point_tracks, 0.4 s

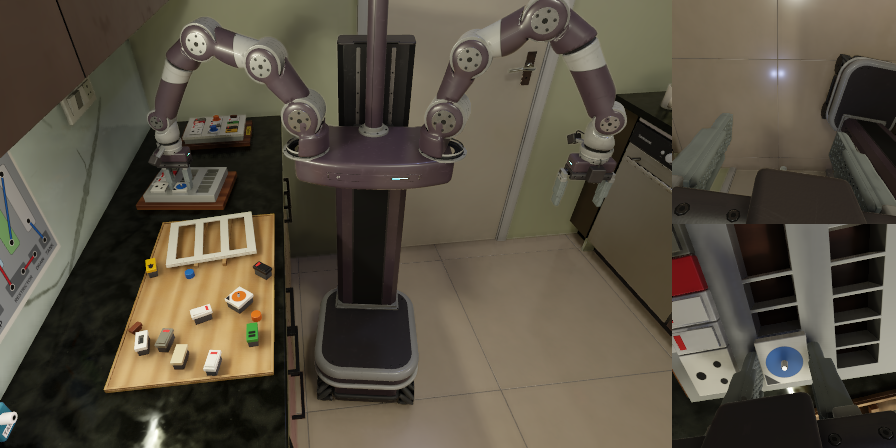R -489 -124 1344, 2 79 61, 100 0 -3, 44. L 623 -63 1103, 2 79 61, -100 -2 6, 94. Base. Camera 770, -2 -79 -61
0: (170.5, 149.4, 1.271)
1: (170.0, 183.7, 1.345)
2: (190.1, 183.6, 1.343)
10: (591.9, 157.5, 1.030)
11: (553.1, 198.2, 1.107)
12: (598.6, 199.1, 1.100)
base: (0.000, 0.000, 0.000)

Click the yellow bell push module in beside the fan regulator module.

0: (169.9, 149.0, 1.269)
1: (167.5, 183.4, 1.344)
2: (192.3, 183.2, 1.341)
10: (592.0, 157.8, 1.030)
11: (553.1, 198.4, 1.107)
12: (598.6, 199.4, 1.100)
